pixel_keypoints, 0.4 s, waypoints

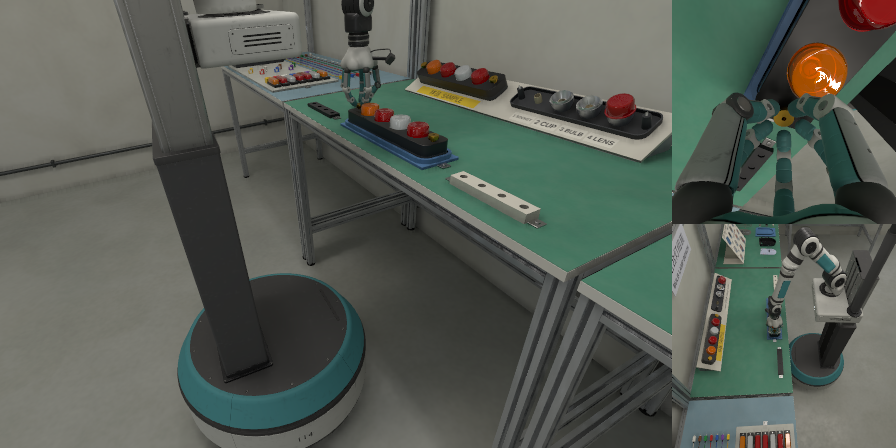R 72 -375 1129, 6 85 53, -100 9 -4, 27, tips 0 -21 147, 20 -6 146, 13 17 147, -13 17 147, -20 -7 147. Base. Camera 1167, -6 -84 -53

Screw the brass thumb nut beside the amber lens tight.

R522251500529314500516316501t500504500i498500501m498498500r502498500l503501500 B500500500
